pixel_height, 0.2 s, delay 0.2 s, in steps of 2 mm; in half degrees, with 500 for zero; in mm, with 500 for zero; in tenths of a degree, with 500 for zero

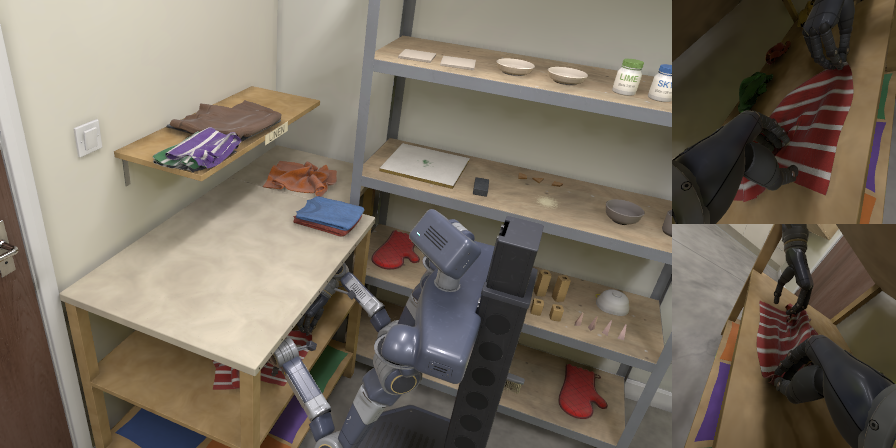R -1 1336 1531, -13 98 -14, -69 -19 -70, 0, tips 16 40 123, 21 54 126, 4 54 125, -13 48 122, -27 50 109. L -113 1327 1341, -7 99 13, 40 15 -90, 36, tips 15 -21 124, 21 -72 125, 4 -72 125, -13 -73 122, -28 -75 109. Base. Camera 1837, 4 50 86, 100 -7 0

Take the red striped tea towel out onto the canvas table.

R308330251499502501500t501509497i499493498m500498499r500500500l500501500 L277368252490524497501t500501500i500500500m500499500r500500500l500500500 B500500500
